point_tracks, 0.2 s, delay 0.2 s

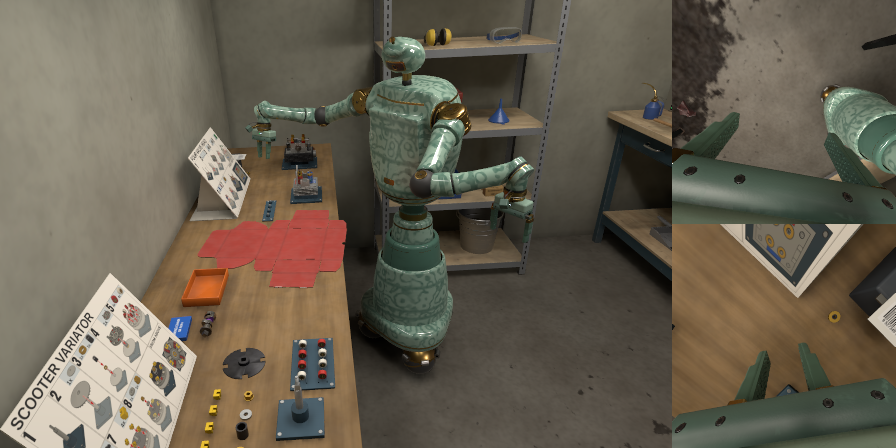R -343 -327 2249, -5 94 33, -84 -22 50, 38. L 564 25 1537, 4 89 46, -61 -34 72, 110. Base. Camera 832, -4 -89 -46
0: (263.0, 129.2, 2.210)
1: (267.7, 155.4, 2.235)
2: (258.4, 153.7, 2.264)
10: (513.0, 197.2, 1.482)
11: (491.3, 224.0, 1.583)
12: (526.1, 238.0, 1.490)
base: (0.000, 0.000, 0.000)

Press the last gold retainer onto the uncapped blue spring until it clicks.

0: (255.3, 134.4, 2.251)
1: (256.4, 160.5, 2.269)
2: (250.1, 157.7, 2.308)
10: (513.0, 197.2, 1.482)
11: (491.4, 224.0, 1.583)
12: (526.2, 238.0, 1.490)
